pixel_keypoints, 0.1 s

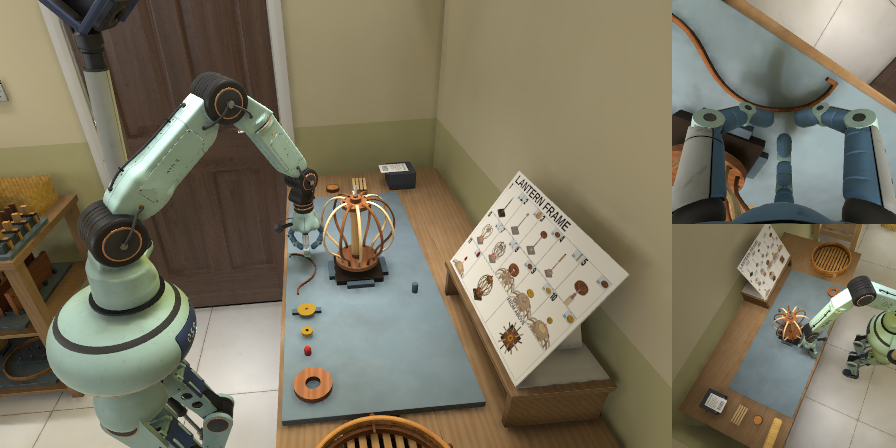R -89 84 1394, 4 85 52, -5 -52 85, 26, tips 0 -21 132, 18 11 132, -18 11 133. Base. Camera 851, -5 -85 -52

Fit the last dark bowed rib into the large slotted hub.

R468490500471543503471534497t500500500i500500500m500500500 B500500500
